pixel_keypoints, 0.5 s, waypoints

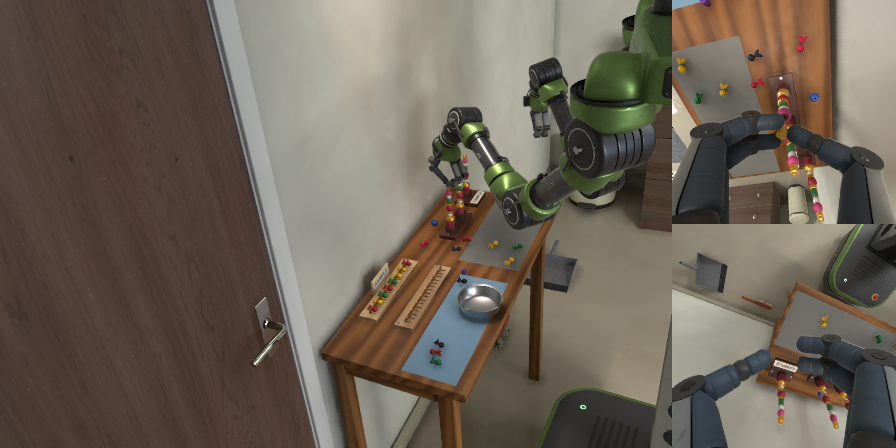R 648 -288 1961, 14 85 50, -4 51 -86, 25, tips 0 -21 129, 12 20 131, -12 20 130. L 344 -121 1866, 15 85 51, -68 -29 67, 3, tips 0 11 129, 12 -8 131, -12 -10 131. Base. Camera 1880, -15 -85 -51

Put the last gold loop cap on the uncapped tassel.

R700312500t500500501i500500501m500500500 L607394505609446503612448507t500499499i500501499m500501499 B500500500
